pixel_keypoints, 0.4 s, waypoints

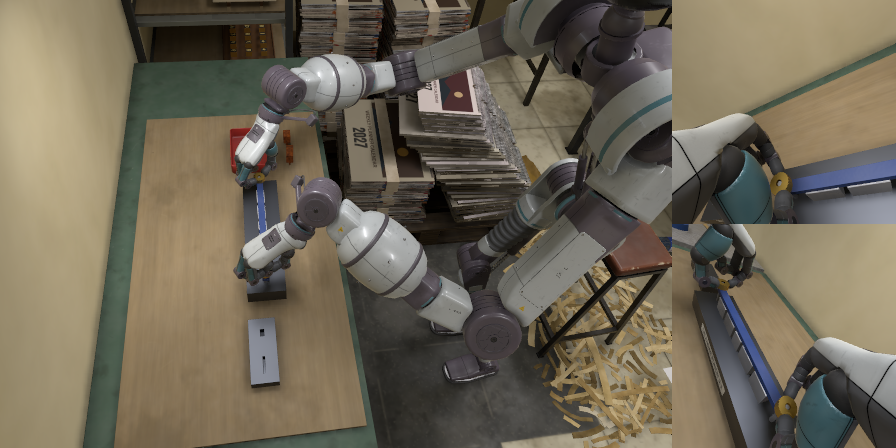R -202 -115 1380, -6 61 79, -69 54 -47, 9, tips 24 36 132, 27 78 134, 9 54 88. L -159 116 1209, -7 61 79, 88 -33 34, 10, tips 25 -36 132, 27 -78 134, 9 -54 89. Camera 1126, 6 -60 -80

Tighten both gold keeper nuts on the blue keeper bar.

R420381500426432495418432505t502515495i502486494m500500493 L426530500432577495424572506t502486494i502515494m500500493
